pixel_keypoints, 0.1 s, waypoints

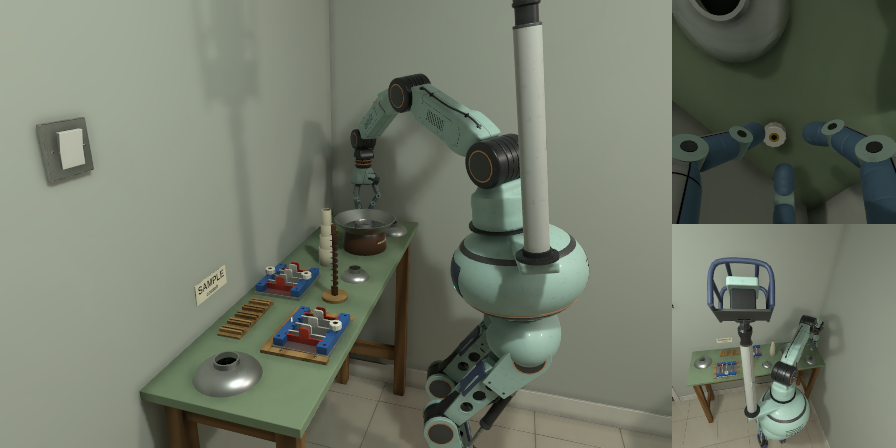R 102 -66 1873, 2 95 30, -100 0 4, 36, tips 0 -26 147, 23 13 147, -22 13 146. Base. Camera 634, -2 -94 -33

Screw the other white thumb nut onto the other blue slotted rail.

R526430511532477512520477511t500500500i500499500m500500500 B499500500
